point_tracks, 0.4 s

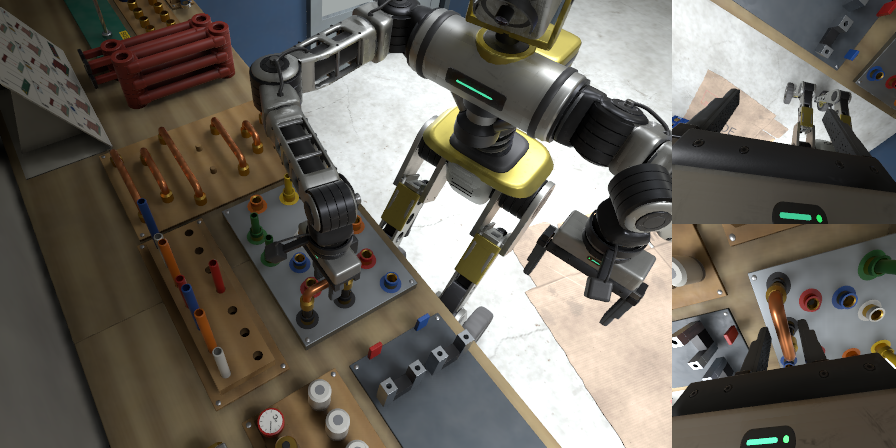R -14 100 878, -4 59 81, -53 -69 49, 36. L 333 95 739, -4 59 80, -75 -55 37, 110. Base. Camera 1682, 4 -59 -81
0: (328.2, 241.9, 0.782)
1: (335.3, 294.1, 0.865)
2: (317.9, 269.3, 0.892)
10: (606.5, 242.1, 0.642)
11: (527.6, 263.0, 0.763)
12: (610.9, 317.3, 0.715)
base: (0.000, 0.000, 0.000)

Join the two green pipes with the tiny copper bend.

0: (325.0, 219.8, 0.760)
1: (333.3, 275.2, 0.843)
2: (314.2, 251.2, 0.870)
10: (606.4, 242.2, 0.642)
11: (527.6, 263.0, 0.763)
12: (610.8, 317.4, 0.715)
